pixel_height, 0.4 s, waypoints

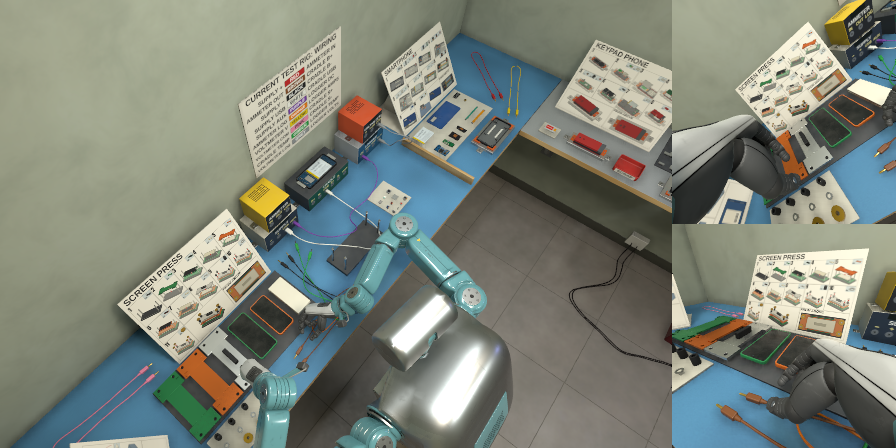R -100 1420 481, -35 77 -54, -84 1 55, 11, tips 15 28 124, 15 65 125, 6 44 75. L -209 1250 300, 2 100 3, 82 0 -57, 11, tips 15 -28 124, 15 -66 125, 6 -44 74. Base. Camera 1474, -1 85 53, 100 1 0

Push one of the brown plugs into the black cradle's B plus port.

R306333051500500500501t500499500i499500500m500500500 L260378224500500500499t500501500i500500500m500501500 B500500500
